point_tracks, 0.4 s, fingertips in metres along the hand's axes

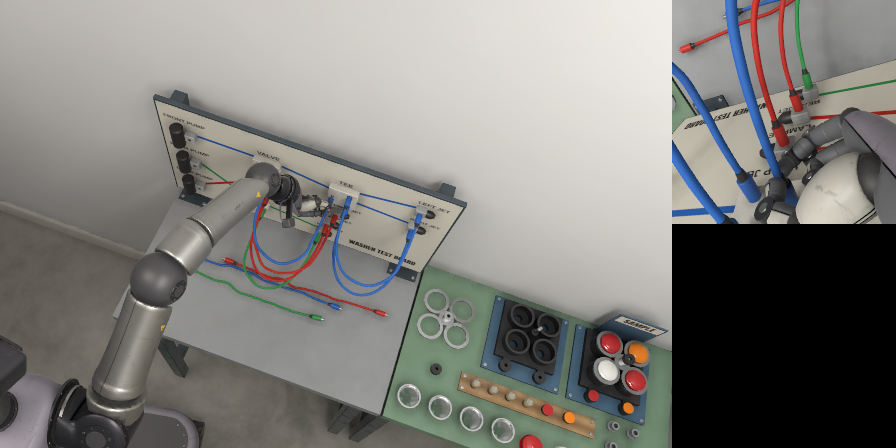R -12 -32 1285, 94 9 34, -35 28 90, 0, tips 15 30 90, 16 45 92, 5 38 53, -8 35 47. Base. Camera 1443, 11 -43 -89
0: (276.6, 203.1, 1.245)
1: (331.0, 207.1, 1.276)
2: (327.9, 209.8, 1.294)
3 thumb: (0.015, 0.030, 0.090)
4 index: (0.016, 0.045, 0.092)
5 middle: (0.005, 0.038, 0.053)
6 ring: (-0.008, 0.035, 0.047)
base: (0.000, 0.000, 0.000)

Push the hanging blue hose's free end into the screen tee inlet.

0: (277.3, 199.8, 1.249)
1: (331.6, 203.6, 1.280)
2: (328.4, 206.4, 1.299)
3 thumb: (0.016, 0.044, 0.082)
4 index: (0.019, 0.031, 0.083)
